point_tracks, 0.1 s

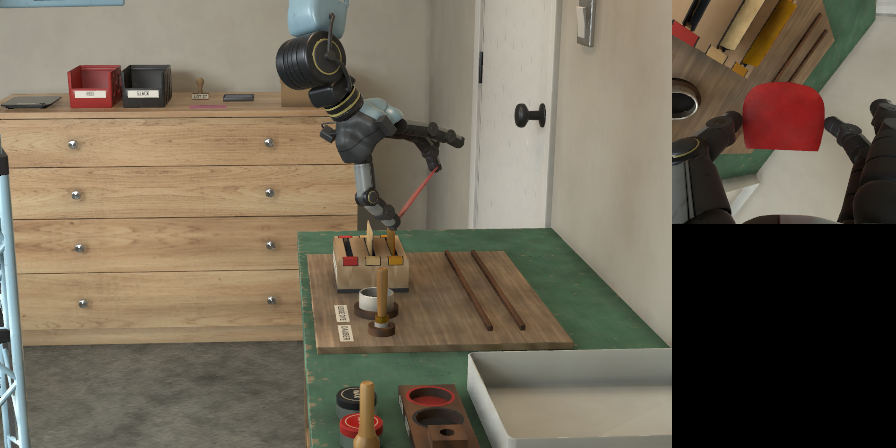R 123 -58 1721, 58 69 43, 55 -72 41, 105, tips 0 -65 176, 30 109 168, 0 63 178, -30 109 168. Camera 569, 0 -97 -25
0: (368.4, 134.7, 1.670)
1: (389.9, 215.3, 1.696)
2: (429.8, 161.1, 1.747)
3: (0.000, -0.065, 0.176)
4: (0.030, 0.109, 0.168)
5: (0.000, 0.063, 0.178)
6: (-0.030, 0.109, 0.168)

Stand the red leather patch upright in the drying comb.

0: (344.0, 132.7, 1.698)
1: (380.3, 205.8, 1.707)
2: (403.9, 160.1, 1.772)
3: (0.000, -0.062, 0.176)
4: (0.030, 0.110, 0.168)
5: (0.000, 0.058, 0.178)
6: (-0.030, 0.110, 0.168)
